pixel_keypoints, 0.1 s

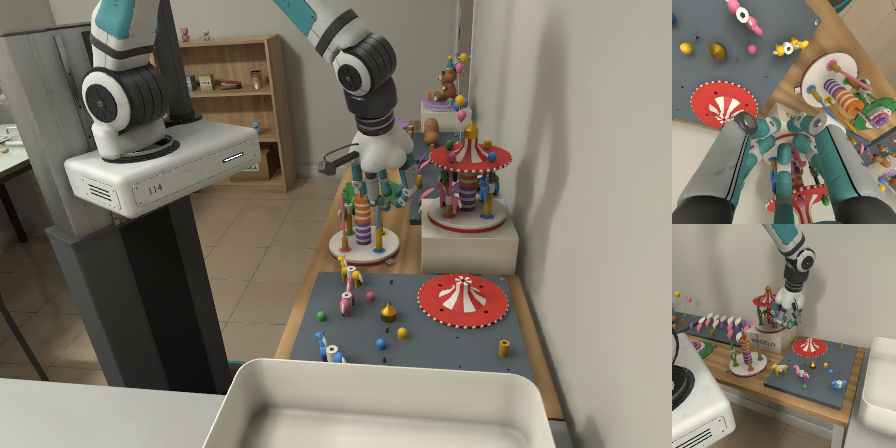R 95 -49 839, 21 71 68, 44 -69 58, 23, tips 0 -19 147, 18 -6 147, 11 16 146, -11 16 146, -18 -6 147. Base. Camera 533, -7 -88 -46

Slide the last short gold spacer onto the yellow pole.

R571396453573496451580475451t500501500i500500500m500500500r500500500l500500500 B500500500
